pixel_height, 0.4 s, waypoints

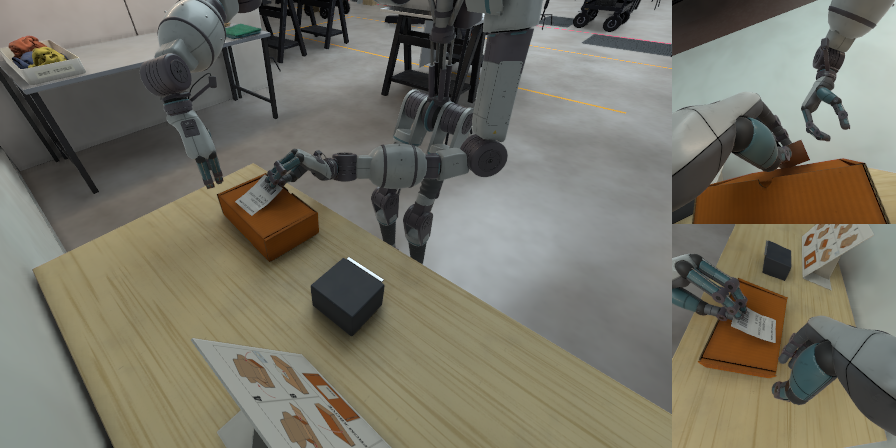R -348 492 765, -7 97 25, 41 26 -87, 37, tips 22 29 154, 30 87 155, 6 87 155. L -186 526 764, -81 31 -50, 10 91 40, 0, tips 22 -50 151, 29 -66 153, 6 -67 154. Base. Camera 643, -1 67 74, 100 2 0

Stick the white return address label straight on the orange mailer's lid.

R211171151500500500501t500500500i500500500m500500500 L272181117t501490497i500508497m500505498 B500500500
